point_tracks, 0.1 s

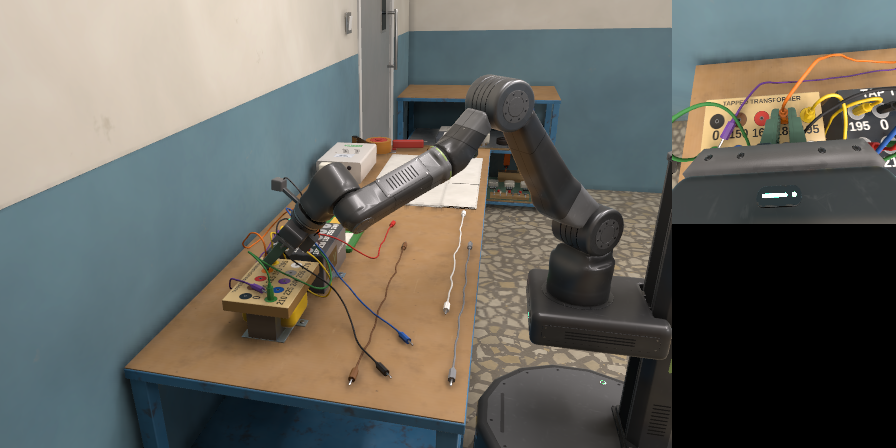R -138 74 1170, -61 65 45, 26 -38 89, 11. Base. Camera 628, -3 -93 -38
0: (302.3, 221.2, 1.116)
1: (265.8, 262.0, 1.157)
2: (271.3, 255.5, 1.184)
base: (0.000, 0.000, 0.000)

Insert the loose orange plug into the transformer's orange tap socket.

0: (301.9, 228.1, 1.122)
1: (267.4, 267.8, 1.168)
2: (270.9, 263.5, 1.186)
